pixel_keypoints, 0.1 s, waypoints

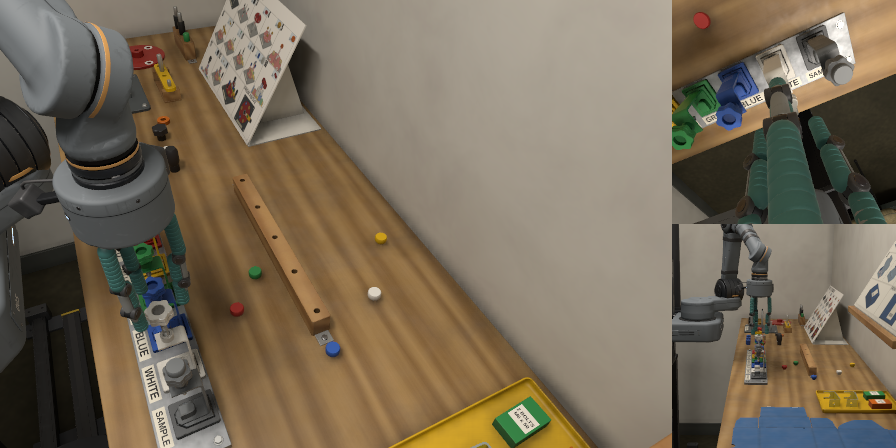R -222 92 600, -4 73 69, 72 50 -48, 50. Base. Camera 672, 4 -73 -69

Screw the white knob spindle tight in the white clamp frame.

R297517516299607498341631530 B500500500
